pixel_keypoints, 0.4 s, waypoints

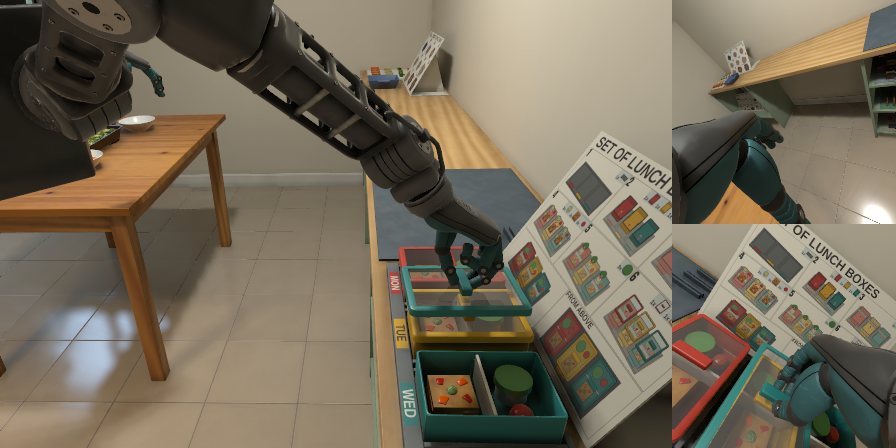R 185 77 691, 3 89 45, 100 -1 -4, 11, tips 15 34 124, 23 59 126, 7 60 125, -10 43 56. L -545 -359 1335, 3 90 44, -71 33 -62, 96, tips 15 12 123, 21 -106 124, 4 -106 125, -13 -107 122. Base. Camera 495, -3 -90 -44

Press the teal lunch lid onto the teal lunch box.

R656521354636646365652645366t502517494i499491496m500493497r500500500 L297241500 B500500500
